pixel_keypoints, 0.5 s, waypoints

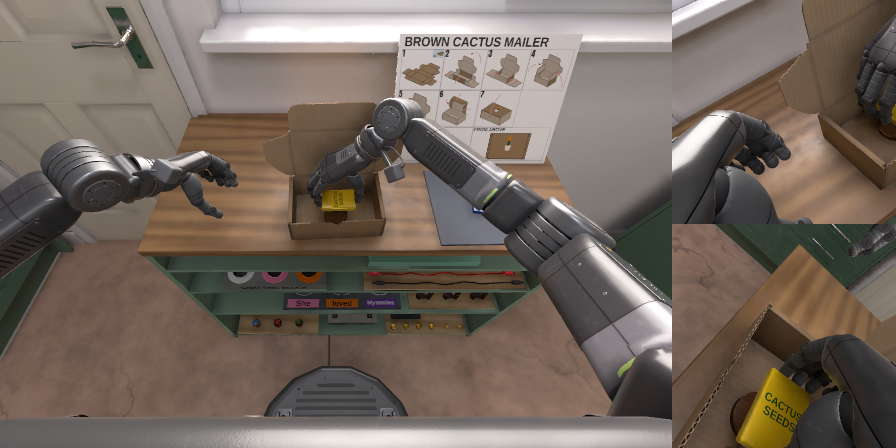R 5 -55 685, 0 56 83, -100 5 -3, 70, tips 15 4 125, 21 90 125, 4 90 125, -13 89 122, -28 86 110. L -213 -52 585, 34 51 79, -19 86 -47, 56, tips 15 -12 124, 21 -82 125, 4 -83 125, -12 -83 122, -28 -84 109. Base. Head 0 55. Camera 1400, 0 -55 -83

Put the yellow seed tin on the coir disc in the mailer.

R499425560519476552478479552t500499500i500501500m500501500r500502500l500501500 L342393499380485497396432502t500501500i500500500m500500500r500500500l500500500 B500500500
